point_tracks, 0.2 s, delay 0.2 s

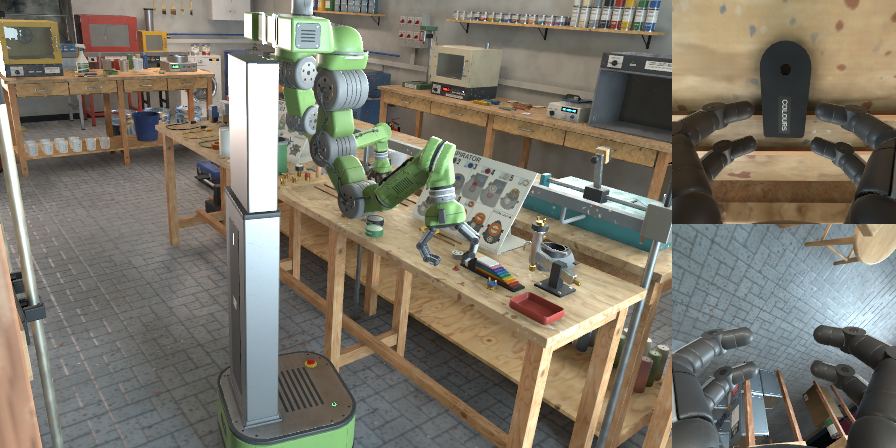R 272 92 1316, 15 98 13, 94 -10 -33, 50, tips 18 -33 132, 18 33 132, -18 33 132, -18 -33 132. L 197 -142 2394, 6 90 42, -56 -32 76, 51, tips 18 33 132, 18 -33 133, -18 -34 133, -18 34 133. Base. Camera 1574, 5 -93 -37
0: (443.7, 211.8, 1.301)
1: (435.5, 263.0, 1.328)
2: (465.3, 260.6, 1.304)
3: (0.018, -0.033, 0.132)
4: (0.018, 0.033, 0.132)
5: (-0.018, 0.033, 0.132)
6: (-0.018, -0.033, 0.132)
10: (380.1, 163.2, 2.343)
11: (375.7, 187.6, 2.421)
12: (386.0, 192.1, 2.367)
13: (0.018, 0.033, 0.132)
14: (0.018, -0.033, 0.133)
15: (-0.018, -0.034, 0.133)
16: (-0.018, 0.034, 0.133)
base: (0.000, 0.000, 0.000)

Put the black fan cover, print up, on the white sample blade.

0: (443.0, 212.0, 1.300)
1: (434.8, 263.2, 1.327)
2: (464.7, 260.8, 1.303)
5: (-0.018, 0.032, 0.132)
10: (380.2, 166.9, 2.349)
11: (375.8, 190.9, 2.427)
12: (386.2, 195.6, 2.373)
13: (0.018, 0.033, 0.133)
14: (0.018, -0.034, 0.133)
